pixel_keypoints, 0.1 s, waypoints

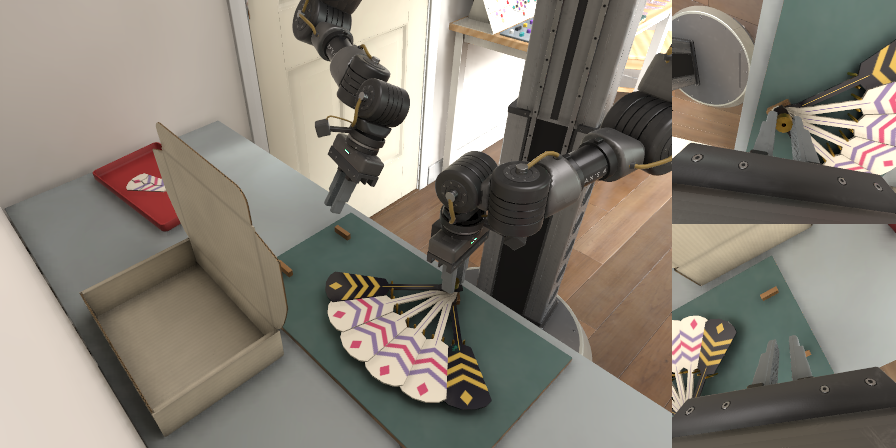R -3 -39 962, -40 82 40, -44 -56 70, 16. L 203 98 872, 5 77 64, -69 49 -53, 20. Base. Camera 705, -5 -76 -64

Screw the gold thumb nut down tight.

R524385501 L623503501610582513621581489 B500500500
